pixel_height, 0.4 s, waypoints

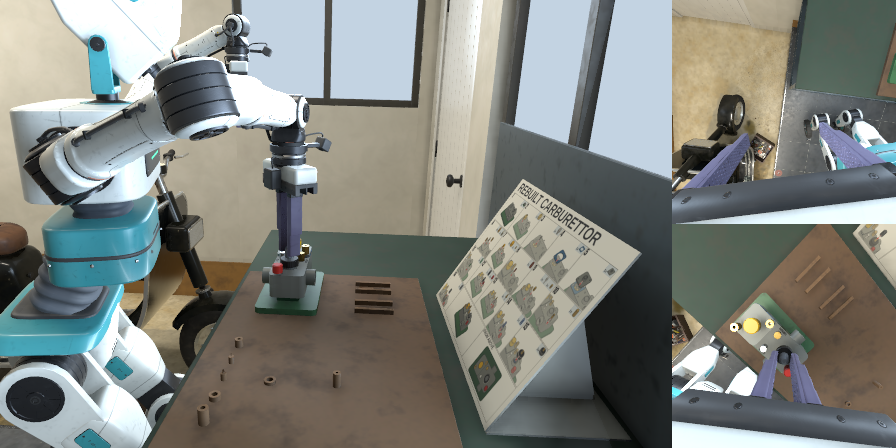R -83 325 894, 0 100 0, 56 0 -83, 23. L -279 137 1450, 0 100 0, 22 0 -98, 128. Base. Camera 455, 1 29 96, 100 -2 0

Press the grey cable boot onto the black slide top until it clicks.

R287231165500500500500 L239120318 B500500500
